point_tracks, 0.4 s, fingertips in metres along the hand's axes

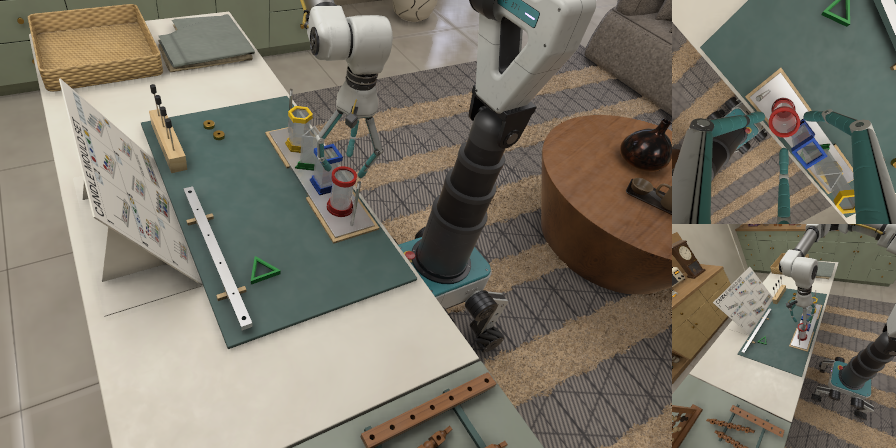R 24 -132 1121, -12 68 72, -75 -54 38, 68, tips 0 -40 199, 35 21 200, -35 20 200. Base. Camera 1664, 10 -68 -73
0: (353.5, 117.6, 1.034)
1: (361.2, 172.8, 1.104)
2: (330.7, 153.2, 1.137)
3 thumb: (0.000, -0.040, 0.199)
4 index: (0.035, 0.021, 0.200)
5 middle: (-0.035, 0.020, 0.200)
base: (0.000, 0.000, 0.000)

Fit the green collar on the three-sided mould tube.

0: (329.6, 125.7, 0.975)
1: (335.4, 182.2, 1.046)
2: (312.4, 163.3, 1.078)
3 thumb: (0.000, -0.032, 0.200)
4 index: (0.027, 0.016, 0.200)
5 middle: (-0.028, 0.016, 0.200)
